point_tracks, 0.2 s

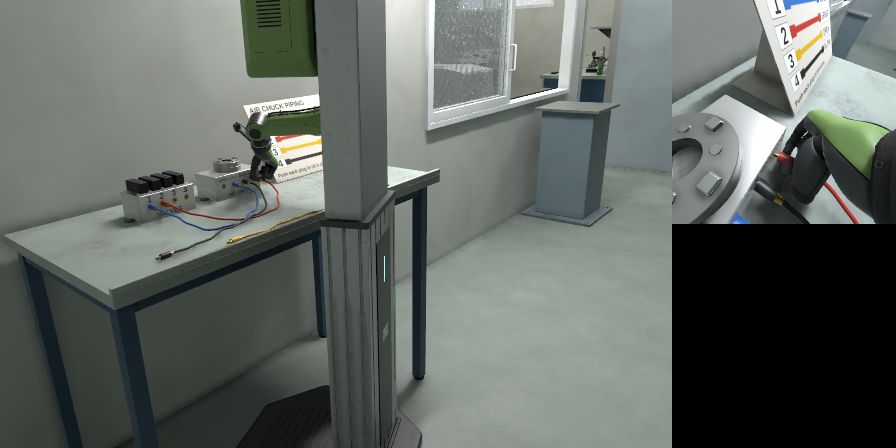R -265 -139 1835, -36 88 29, 54 -6 84, 2, tips 14 35 105, 18 58 108, 6 45 63, -10 43 56. Base. Camera 1343, -4 -95 -32
0: (267.5, 148.0, 1.800)
1: (253.5, 181.2, 1.826)
2: (257.8, 181.3, 1.844)
3: (0.014, 0.035, 0.105)
4: (0.018, 0.058, 0.108)
5: (0.006, 0.045, 0.063)
6: (-0.010, 0.043, 0.056)
base: (0.000, 0.000, 0.000)

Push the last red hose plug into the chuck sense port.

0: (267.4, 148.3, 1.801)
1: (253.5, 181.5, 1.828)
2: (257.5, 181.5, 1.845)
3: (0.020, 0.056, 0.092)
4: (0.023, 0.036, 0.093)
base: (0.000, 0.000, 0.001)
